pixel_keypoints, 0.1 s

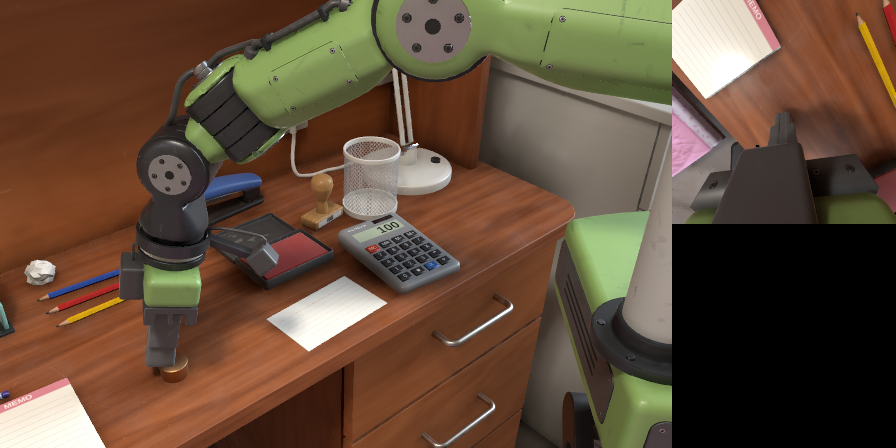R -182 134 719, -20 86 47, -26 -51 82, 0. Camera 1285, 0 -85 -53

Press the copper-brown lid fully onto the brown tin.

R340513483330690460327634507
